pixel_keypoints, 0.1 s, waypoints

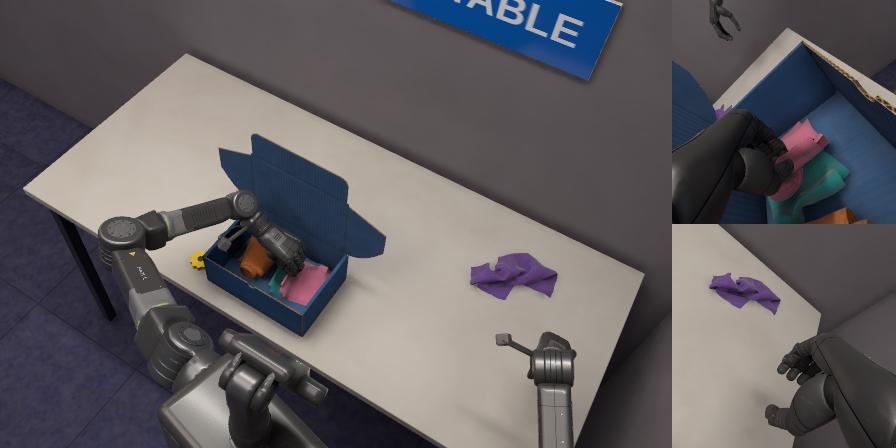R 435 304 1437, -4 59 81, 53 -67 52, 40, tips 15 19 124, 21 74 125, 4 74 125, -12 75 122, -28 77 110. L -122 120 1694, 15 62 77, -84 -33 43, 0, tips 16 -46 121, 16 -60 125, 4 -54 124, -13 -51 122, -28 -54 109. Base. Camera 2297, 4 -59 -81

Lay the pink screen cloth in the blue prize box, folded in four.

R715671500693723500703691500t500500500i500500500m500500500r500500500l500500500 L436528511443565511449570511t504473484i503521491m501507497l500500500 B500500500
